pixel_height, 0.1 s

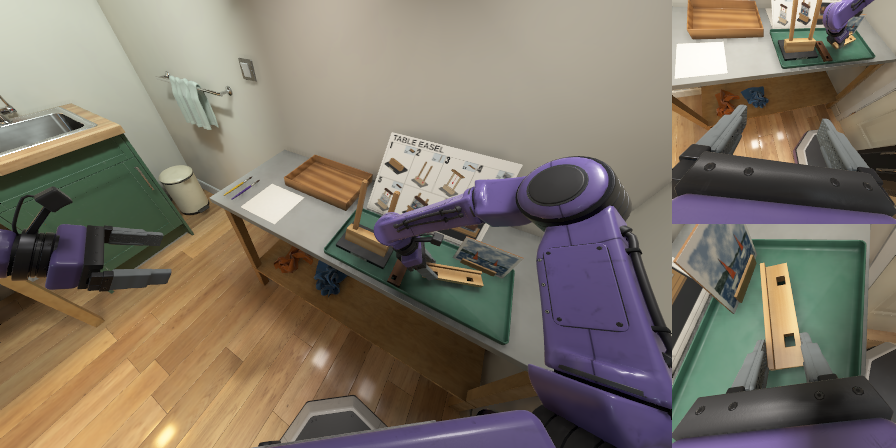R 285 584 368, 69 72 -13, -20 1 -98, 43. L -333 345 243, 63 65 43, 58 -1 -82, 94. Camera 632, 0 73 69, 100 0 0

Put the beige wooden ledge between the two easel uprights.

R430258089515529506490 L156256287
